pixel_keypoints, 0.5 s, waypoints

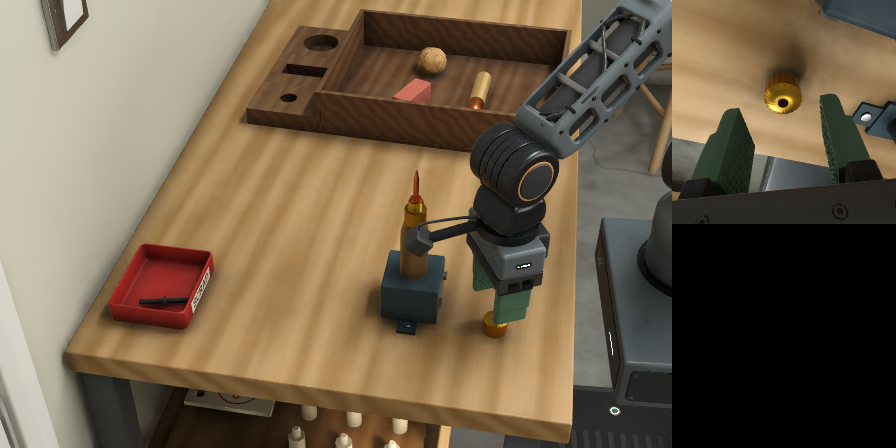R 192 84 1134, 2 78 63, -28 -60 75, 49. Base. Camera 835, -2 -78 -62

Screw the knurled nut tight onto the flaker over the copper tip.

R666530524668669526648618518 B500500500
